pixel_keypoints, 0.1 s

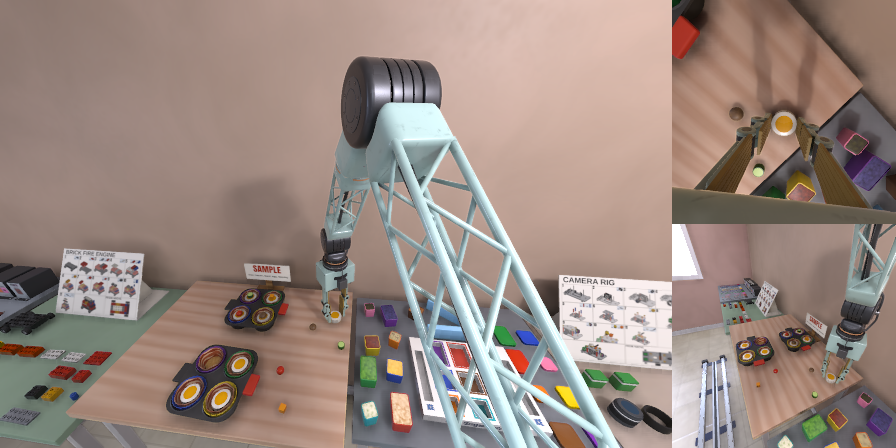R -3 354 900, 0 90 44, 88 -21 43, 49. Base. Camera 1597, 0 -90 -44

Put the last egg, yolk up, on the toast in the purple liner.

R498596499492634502504626496 B500500500
